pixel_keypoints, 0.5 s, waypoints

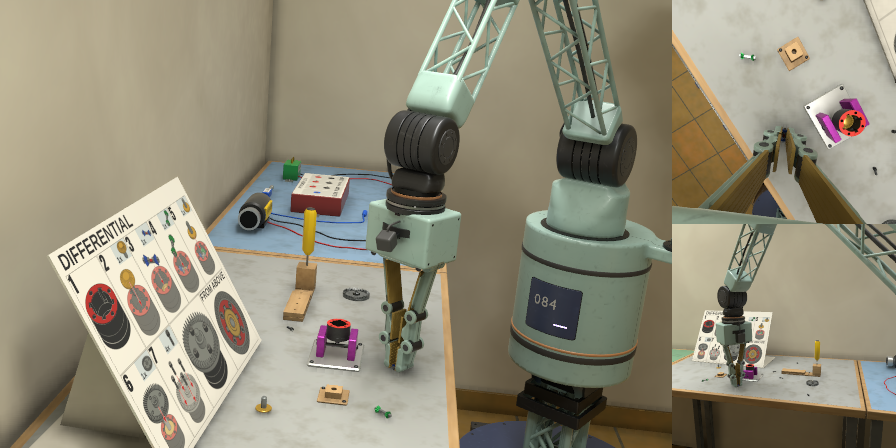R 100 204 1339, -8 96 27, -71 -24 66, 9. Base. Camera 584, 7 -96 -28

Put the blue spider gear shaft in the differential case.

R569544491566656494556649489 B500500500
